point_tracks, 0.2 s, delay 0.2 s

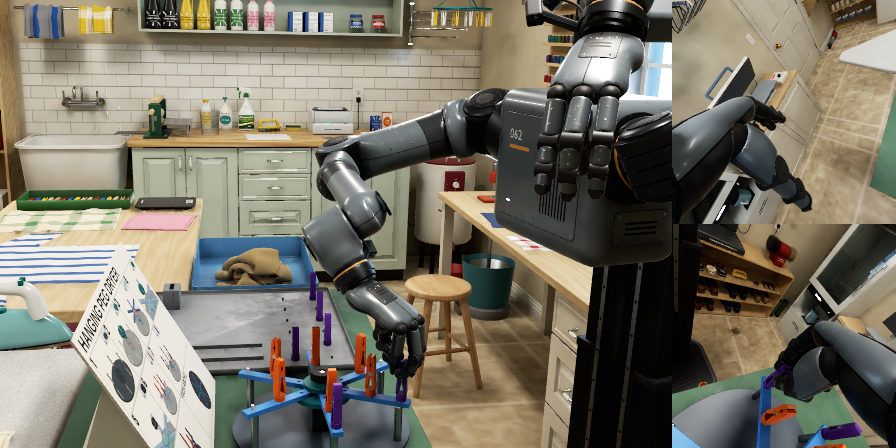R 96 213 1126, 7 97 24, 77 10 -63, 2, tips 17 38 123, 25 60 126, 6 53 123, -14 43 56. L 226 -50 729, -1 97 25, 47 -21 86, 96, tips 17 13 122, 29 -106 123, 6 -107 125, -18 -107 121. Base. Camera 605, 2 -97 -24
0: (394.9, 289.5, 1.098)
1: (393.2, 363.9, 1.133)
2: (405.3, 367.0, 1.119)
3: (0.017, 0.038, 0.123)
4: (0.025, 0.060, 0.126)
5: (0.006, 0.053, 0.123)
6: (-0.014, 0.043, 0.056)
10: (580.4, 43.6, 0.699)
11: (580.0, 162.6, 0.778)
12: (555.7, 180.9, 0.679)
13: (0.017, 0.013, 0.122)
14: (0.029, -0.106, 0.123)
15: (0.006, -0.107, 0.125)
16: (-0.018, -0.107, 0.121)
base: (0.000, 0.000, 0.000)

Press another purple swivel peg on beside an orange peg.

0: (394.1, 290.9, 1.094)
1: (393.1, 365.6, 1.130)
2: (404.1, 368.5, 1.117)
3: (0.023, 0.063, 0.112)
4: (0.023, 0.036, 0.115)
5: (0.006, 0.052, 0.123)
6: (-0.013, 0.043, 0.056)
10: (579.5, 43.4, 0.699)
11: (579.3, 162.4, 0.778)
12: (554.9, 180.7, 0.679)
